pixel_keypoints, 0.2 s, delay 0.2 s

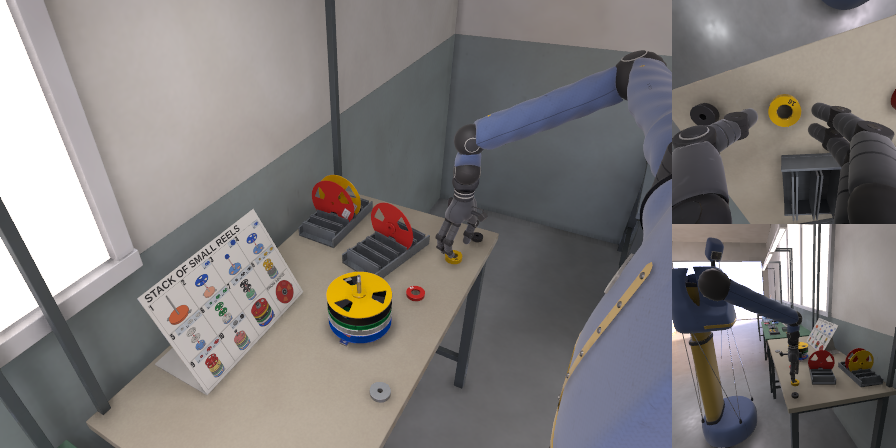R 388 65 1559, 4 82 57, -79 38 -49, 70, tips 0 -47 177, 15 46 178, -15 45 178. Base. Camera 1040, -4 -81 -58

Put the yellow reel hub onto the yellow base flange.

R620494515626531516607548514t500500500i500500500m500500500 B500500500
